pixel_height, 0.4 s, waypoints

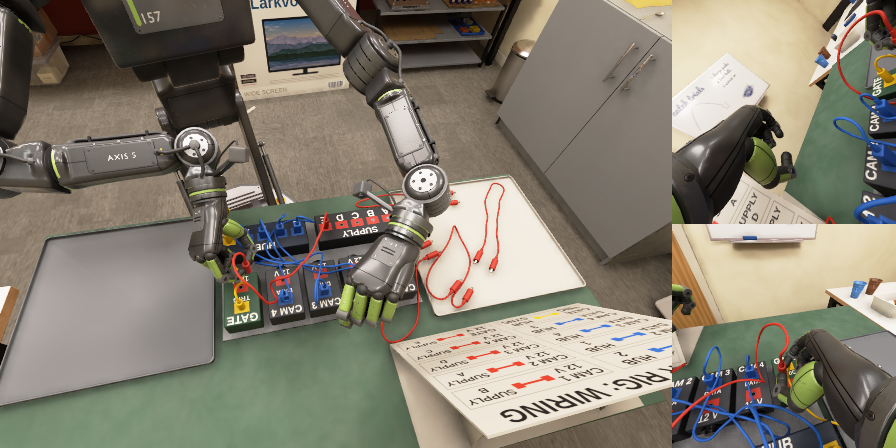R -132 516 246, 54 79 -28, -35 -9 -93, 2, tips 18 33 107, 18 56 110, 6 45 63, -10 43 56, -22 42 51. L 58 476 150, -12 84 -53, 60 49 63, 13, tips 17 -27 107, 17 -67 108, 6 -43 75, -10 -40 66, -21 -39 60. Base. Camera 625, 4 82 56, 100 -5 0

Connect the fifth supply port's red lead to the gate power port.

R232277102500500500498t500506496i502490494m500500500r500500500l501499500 L358319149500500500501t500500500i499500500m500500500r500500500l500500500 B500500500
